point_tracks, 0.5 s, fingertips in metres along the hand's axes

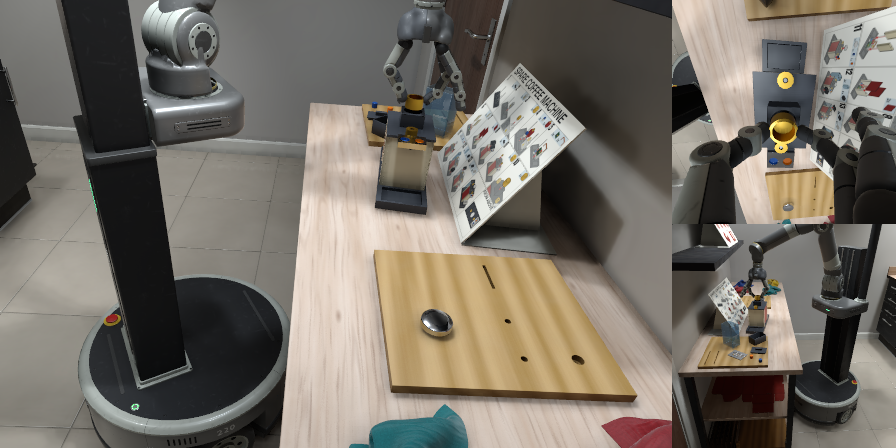R 175 -284 1014, -5 83 56, 99 10 -7, 32, tips 0 -29 175, 30 97 176, 0 26 177, -30 95 176. Base. Camera 1329, 8 -83 -55
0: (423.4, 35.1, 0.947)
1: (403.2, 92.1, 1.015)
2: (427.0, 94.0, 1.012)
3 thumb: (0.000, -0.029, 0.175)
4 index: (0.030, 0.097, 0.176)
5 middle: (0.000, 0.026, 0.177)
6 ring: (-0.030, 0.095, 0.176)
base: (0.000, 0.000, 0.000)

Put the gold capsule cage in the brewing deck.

0: (423.2, 40.1, 0.950)
1: (406.0, 96.6, 1.019)
2: (423.0, 98.1, 1.017)
3 thumb: (0.000, -0.015, 0.171)
5 middle: (0.000, 0.004, 0.169)
